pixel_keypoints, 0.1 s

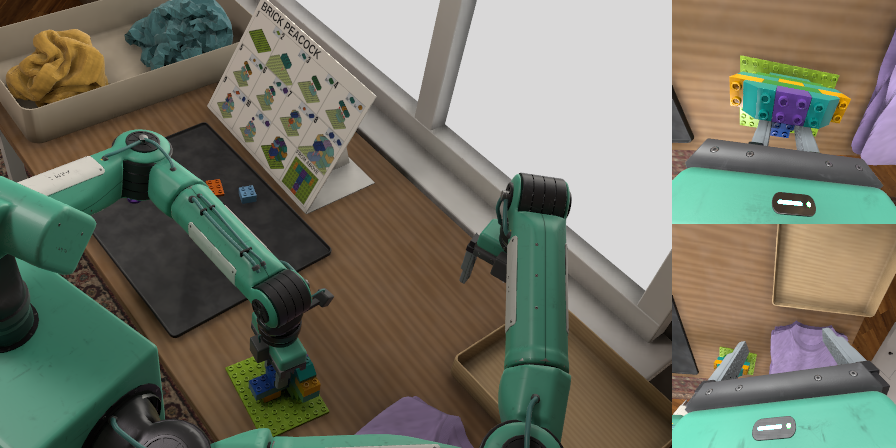R 257 110 1236, -10 68 72, 81 48 -34, 110. L -103 255 1347, -9 68 73, 49 67 -56, 31. Camera 1225, 10 -68 -73

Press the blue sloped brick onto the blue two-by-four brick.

R681527500 L443664505442730511436717499
